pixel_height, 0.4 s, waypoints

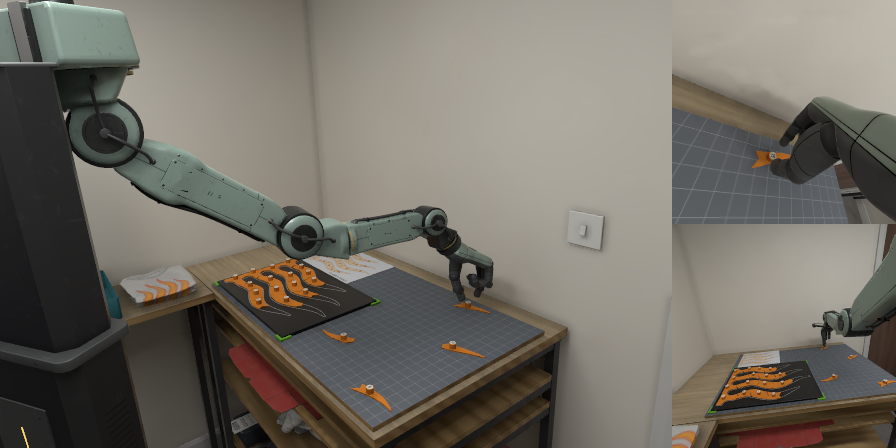R 320 572 1155, 2 100 1, 96 -2 28, 14, tips 20 33 149, 21 79 150, 8 53 89, -13 49 79. Base. Camera 628, -2 29 96, 100 7 0

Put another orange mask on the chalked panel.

R469293052500500499499t500500500i500500500m500500500r500500500 B500500500
